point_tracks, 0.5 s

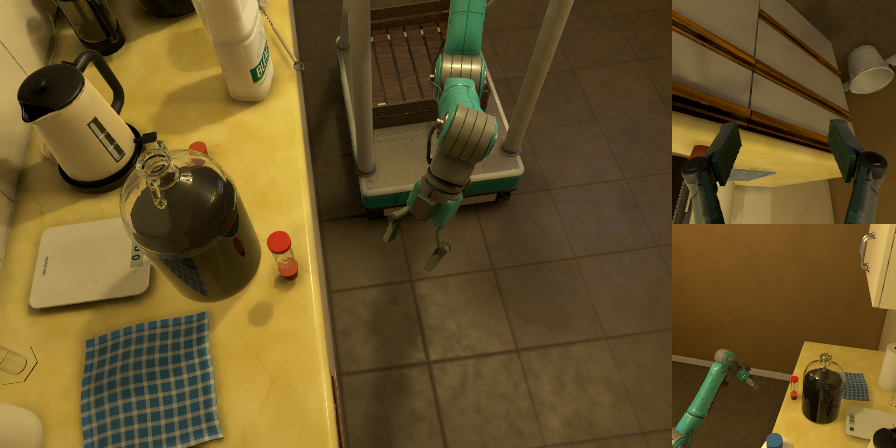R 130 47 914, -29 78 56, 75 54 -37, 77. Camera 1771, -7 -49 -87
0: (436.2, 194.0, 0.848)
1: (387.2, 234.4, 0.933)
2: (431.9, 265.6, 0.896)

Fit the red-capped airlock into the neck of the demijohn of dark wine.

0: (393.2, 191.3, 0.840)
1: (336.8, 220.8, 0.920)
2: (366.6, 262.8, 0.875)
